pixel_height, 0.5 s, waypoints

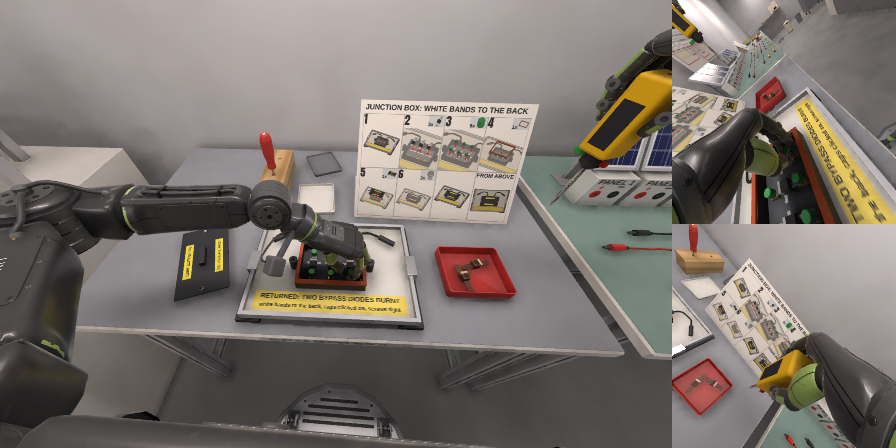R 404 150 328, 0 100 0, -28 0 96, 36, tips 17 21 124, 21 72 126, 4 72 125, -12 67 122, -28 67 109. L 27 445 261, 16 99 0, -99 16 5, 3, tips 14 -38 124, 25 -55 125, 6 -56 125, -10 -43 56, -22 -42 51. Base. Head 4 48. Camera 481, 0 75 66, 100 0 0

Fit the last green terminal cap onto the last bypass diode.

R629116332500500500485t502534489i499480494m500489497r500496499l500500500 L348270033500500500497t503485495i497510496m500507497r500500500l500500500 B500500500 E501500
